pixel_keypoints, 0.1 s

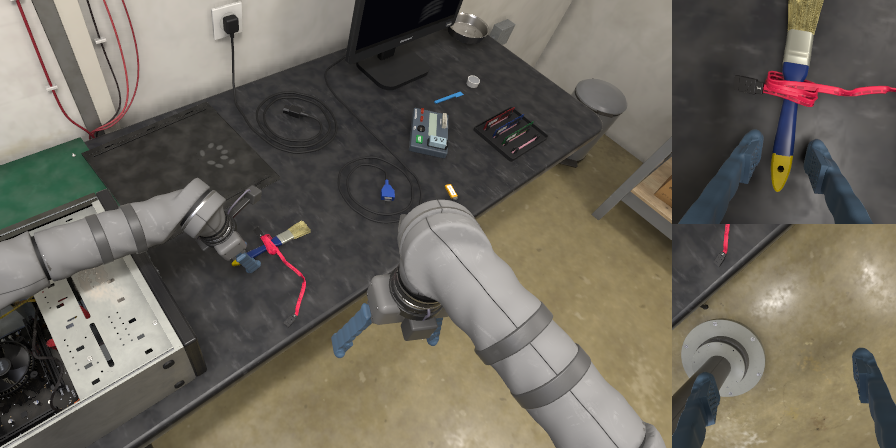R 72 165 651, -13 56 82, 98 -7 21, 124. L -195 69 974, 14 38 91, 60 70 -39, 40. Camera 879, 13 -56 -82

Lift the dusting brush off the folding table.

R571617500 L389518502416563502402532502
